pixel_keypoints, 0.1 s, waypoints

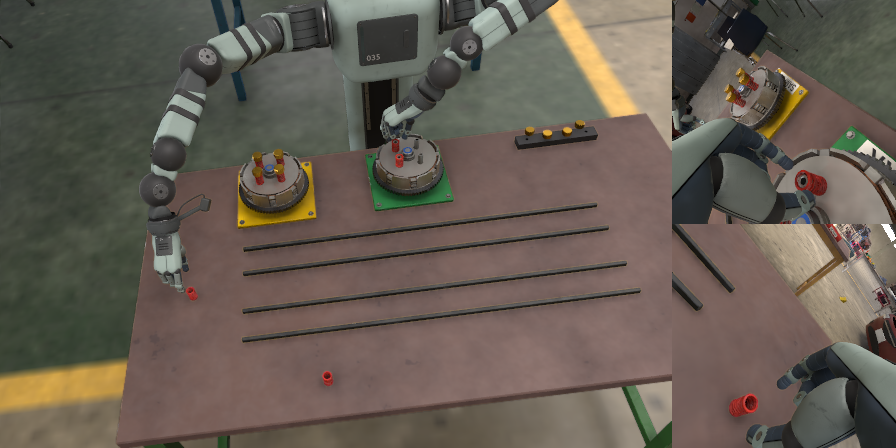R -323 115 1214, 9 62 78, 4 78 -63, 26, tips 13 13 105, 13 66 105, 5 37 62, -9 34 56. L 144 -207 1348, 8 63 78, 99 -12 0, 14, tips 13 -22 105, 13 -60 105, 6 -37 54, -8 -36 47. Base. Camera 1052, -9 -62 -78

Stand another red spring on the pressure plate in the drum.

R331532504350566506347597502t500498500i500501500m500500500r500500499 L564298491572359492554361492t500505500i500497500m500502504r500501504 B500500500
